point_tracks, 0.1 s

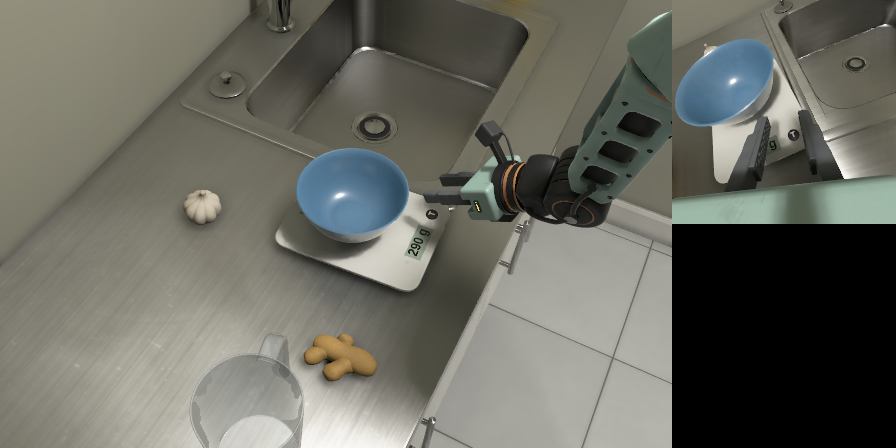R 137 -50 1047, -68 -3 74, 62 -57 54, 32. Camera 875, 0 -61 -79
0: (503.1, 186.6, 0.959)
1: (421.6, 197.4, 1.033)
2: (441.5, 177.5, 1.061)

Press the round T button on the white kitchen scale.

0: (494.6, 198.1, 0.985)
1: (416.9, 209.2, 1.062)
2: (435.5, 186.9, 1.088)
